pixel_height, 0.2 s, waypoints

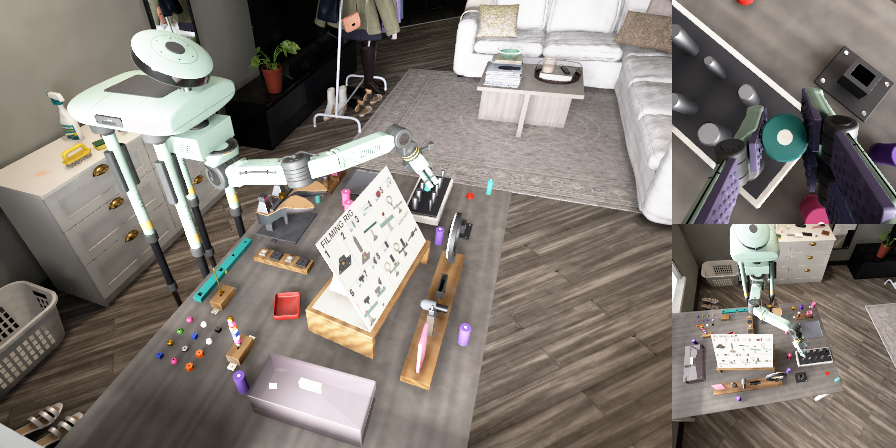R 296 876 1344, 52 84 16, 29 0 -96, 23. Base. Camera 1063, -4 62 78, 100 6 0

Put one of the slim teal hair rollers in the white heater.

R431183166500500500492 B500500500
